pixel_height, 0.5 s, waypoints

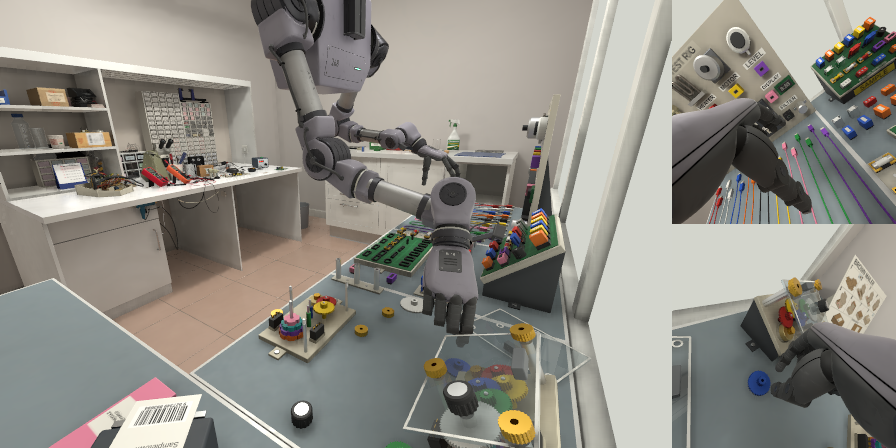R 191 325 412, -1 100 -5, -26 -5 -96, 7, tips 15 31 125, 22 61 125, 5 43 74, -11 40 66, -27 38 60. L 382 201 1116, 20 97 -13, -81 24 53, 96, tips 15 12 123, 26 -105 124, 5 -106 125, -16 -106 122, -40 -102 103. Base. Camera 391, 0 31 95, 100 1 0

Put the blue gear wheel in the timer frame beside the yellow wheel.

R460335063499505500499t500501500i500500500m500500500r500500500l500500500 L438179189500500500500 B500500500
